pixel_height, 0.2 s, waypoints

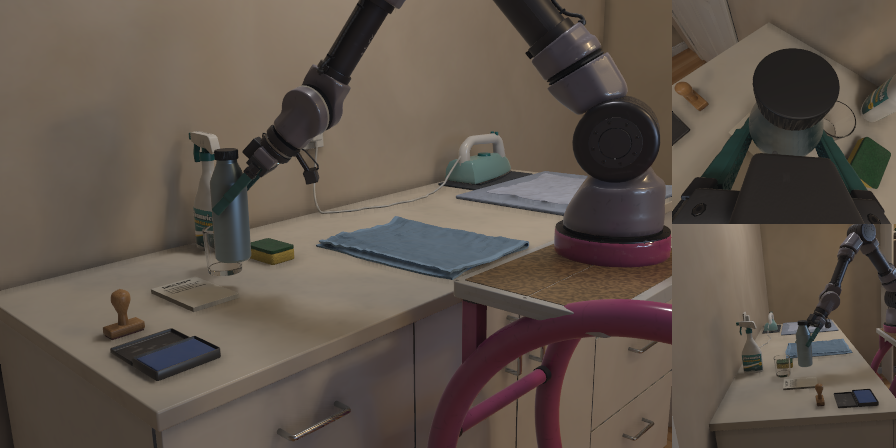R -215 286 1320, -69 71 15, 20 0 98, 68. Camera 456, -1 25 97, 100 4 0

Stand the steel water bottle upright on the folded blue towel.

R254198172500498500490
